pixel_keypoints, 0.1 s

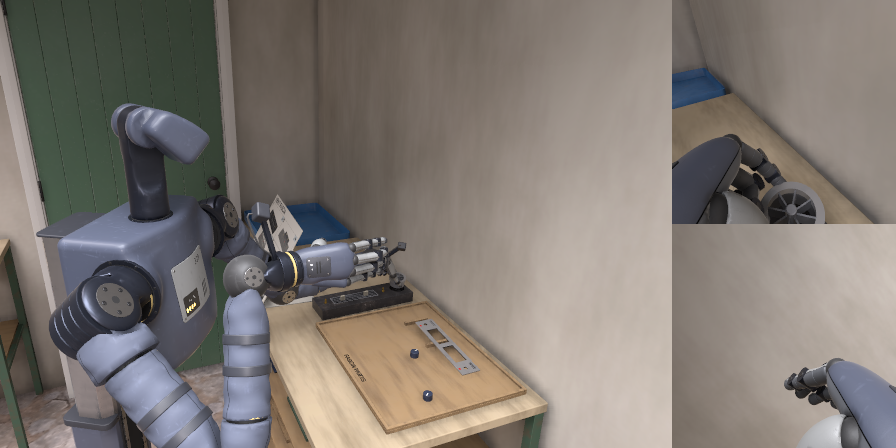R 28 36 948, 37 -19 91, 93 2 -37, 96, tips 15 -12 123, 21 106 124, 4 106 125, -13 107 122, -28 104 102. L 209 184 1789, 52 69 51, 13 52 -84, 34, tips 15 -13 125, 15 -78 125, 6 -45 63, -10 -42 56, -22 -42 51. Base. Camera 871, 0 -94 -35

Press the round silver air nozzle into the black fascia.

R489552500 L542547501560585504557575497t502473495i503527494m500500500r500500500l501501500 B500500500
